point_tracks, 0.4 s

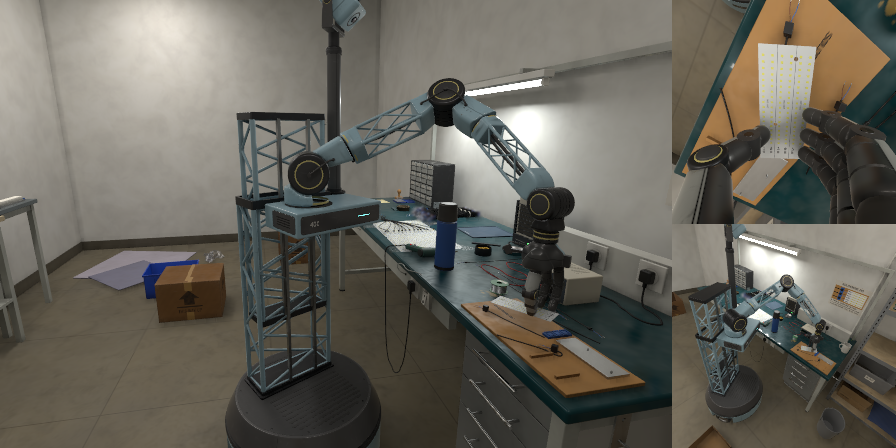R 545 217 1037, -1 97 23, 73 -15 67, 39, tips 0 -31 176, 30 32 178, 0 32 178, -30 32 178. Base. Camera 548, 0 -97 -25
0: (541.2, 260.9, 1.010)
1: (531.2, 306.0, 1.017)
2: (539.5, 299.8, 1.056)
3: (0.000, -0.031, 0.176)
4: (0.030, 0.032, 0.178)
5: (0.000, 0.032, 0.178)
6: (-0.030, 0.032, 0.178)
base: (0.000, 0.000, 0.000)

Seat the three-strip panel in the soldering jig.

0: (551.3, 262.1, 0.981)
1: (548.4, 308.8, 0.989)
2: (543.3, 301.6, 1.030)
3: (0.000, -0.019, 0.172)
4: (0.030, 0.025, 0.176)
5: (0.000, 0.026, 0.177)
6: (-0.030, 0.025, 0.176)
